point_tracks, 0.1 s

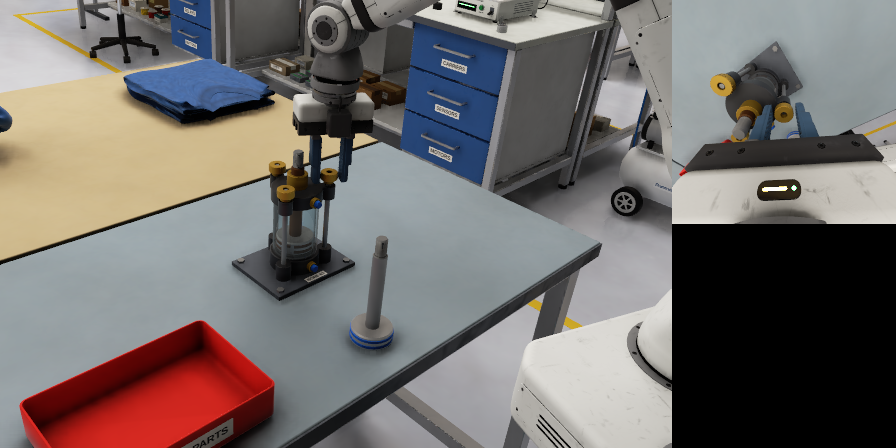R -10 -77 1026, -6 87 50, 97 -7 24, 32. Camera 611, 7 -86 -50
0: (333.1, 97.3, 0.967)
1: (311.6, 173.4, 1.020)
2: (344.8, 171.6, 1.033)

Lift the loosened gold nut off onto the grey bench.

0: (333.3, 96.7, 0.967)
1: (321.8, 171.4, 1.027)
2: (335.1, 172.6, 1.026)
